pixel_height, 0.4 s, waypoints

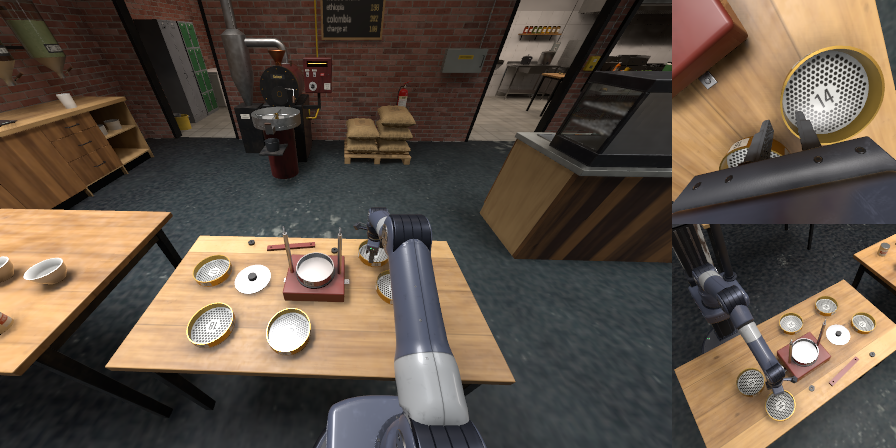R 158 743 660, 0 100 0, 29 0 96, 34. Base. Camera 815, 0 64 76, 100 0 0

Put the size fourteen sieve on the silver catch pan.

R371261039500500501500
